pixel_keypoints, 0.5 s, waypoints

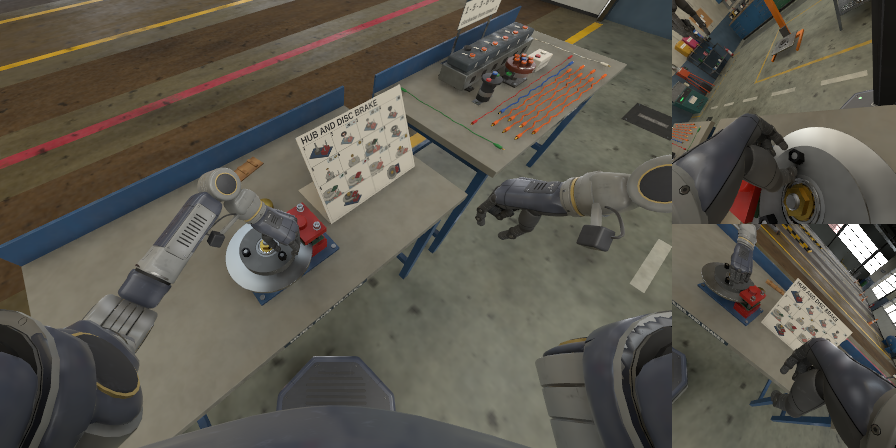R 309 6 524, 0 54 84, -71 -59 38, 16, tips 15 25 124, 15 69 125, 6 44 74, -10 40 66, -22 39 59. L -132 68 695, 0 54 84, -97 -20 12, 16, tips 15 -25 125, 15 -68 126, 7 -44 74, -10 -40 66, -21 -39 60. Base. Head 0 57. Camera 756, 0 -54 -84

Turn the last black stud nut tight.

R692444498662511501647497497t500500500i500500500m500500500r500500500l501501499 L439504496440546484455534508t500500500i500500500m500500499r500500500l500500500
